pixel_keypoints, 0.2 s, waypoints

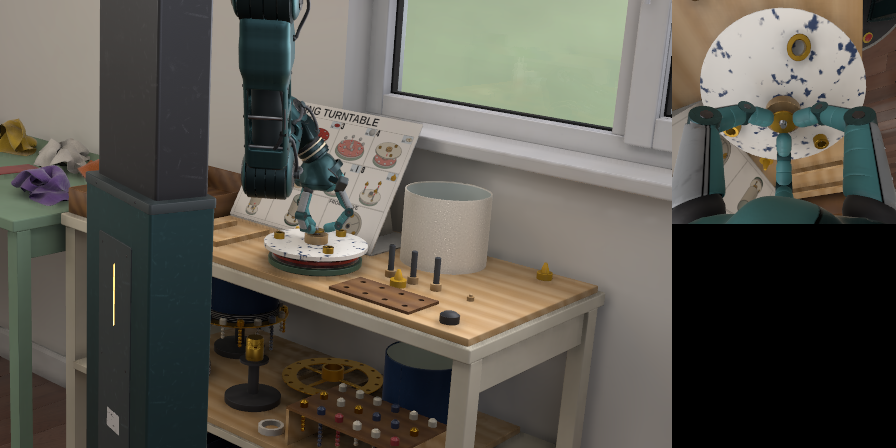R -40 16 2252, -6 97 25, -100 -6 -1, 25, tips 0 -22 136, 18 10 136, -18 10 136. Base. Camera 1449, 6 -97 -25

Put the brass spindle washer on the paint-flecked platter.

R483426500486514500472512501t500503498i497497498m505497497 B500500500
